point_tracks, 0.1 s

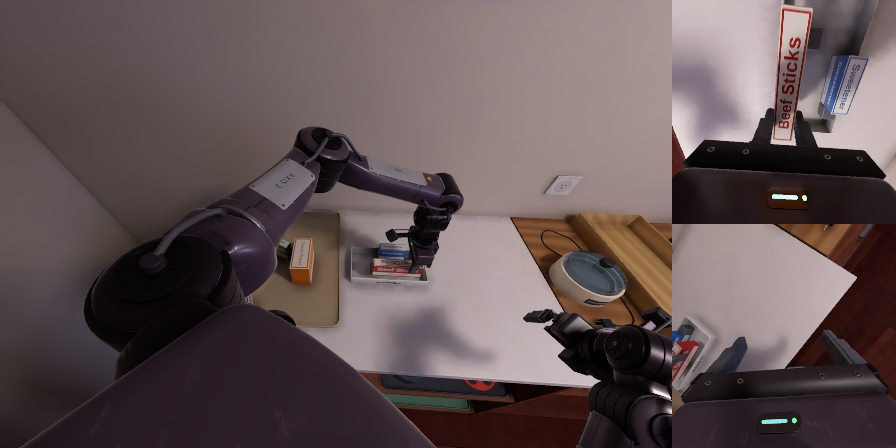R 454 242 507, 23 33 91, 61 68 -40, 110. L 230 125 750, 0 68 74, 5 -74 68, 27. Base. Head 47 47. Camera 736, 0 -68 -74
0: (600.3, 348.8, 0.397)
1: (527.2, 314.7, 0.533)
2: (589.2, 370.0, 0.481)
10: (421.1, 239.4, 0.661)
11: (409.8, 257.7, 0.766)
12: (412.2, 271.0, 0.734)
base: (0.000, 0.000, 0.000)
head: (0.824, 0.822)

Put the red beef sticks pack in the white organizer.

0: (600.1, 348.8, 0.397)
1: (527.1, 314.6, 0.533)
2: (589.0, 370.0, 0.481)
10: (420.4, 240.4, 0.664)
11: (409.3, 259.5, 0.766)
12: (411.3, 270.7, 0.739)
